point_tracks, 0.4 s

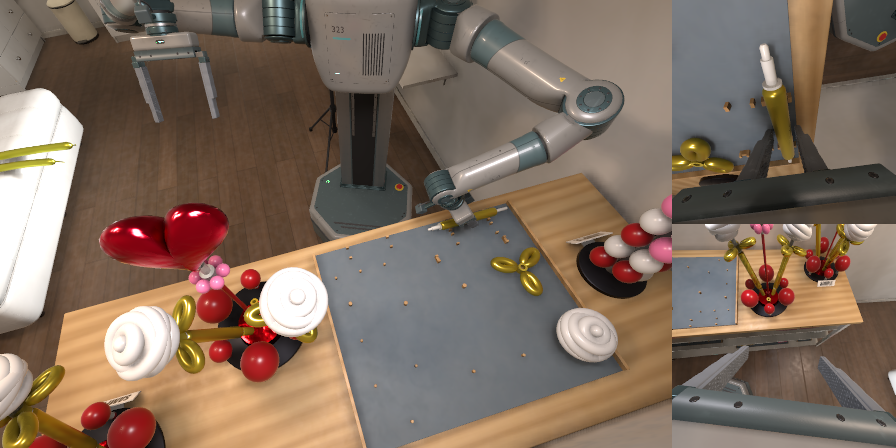R -360 -263 755, 7 87 48, -100 6 4, 128. L 421 -20 987, 60 28 75, -26 -81 52, 39. Base. Camera 882, -6 -52 -85
0: (169.3, 57.4, 0.697)
1: (215.7, 111.5, 0.752)
2: (155.5, 115.9, 0.758)
10: (457.0, 204.2, 0.897)
11: (464.5, 209.2, 1.002)
12: (473.6, 224.4, 0.971)
base: (0.000, 0.000, 0.000)

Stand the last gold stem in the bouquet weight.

0: (169.4, 57.5, 0.698)
1: (215.8, 111.6, 0.752)
2: (155.6, 116.0, 0.758)
10: (456.9, 204.1, 0.897)
11: (465.9, 211.8, 0.997)
12: (471.8, 221.6, 0.977)
